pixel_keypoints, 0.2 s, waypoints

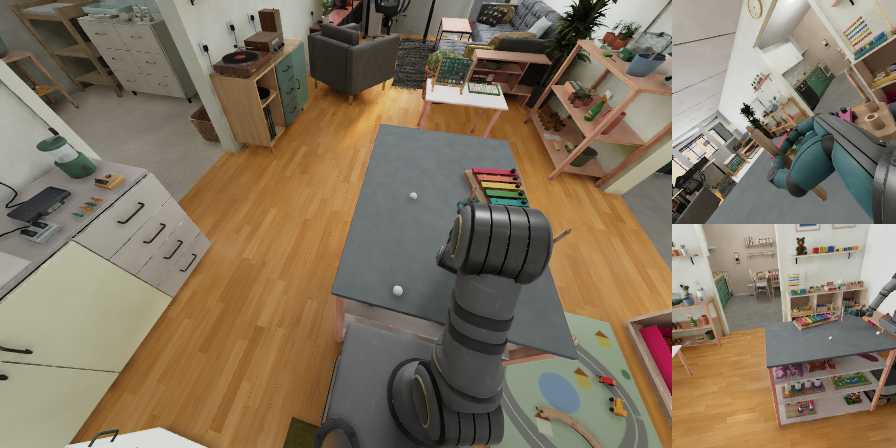R 394 -71 669, -3 -79 61, 100 -2 1, 2, tips 16 28 90, 16 47 92, 5 37 53. Base. Head 15 52. Camera 663, 0 -60 -80

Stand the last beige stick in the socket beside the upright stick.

R667519469647467471652468471t501507496i501492495m500500500 B500500500 E499500
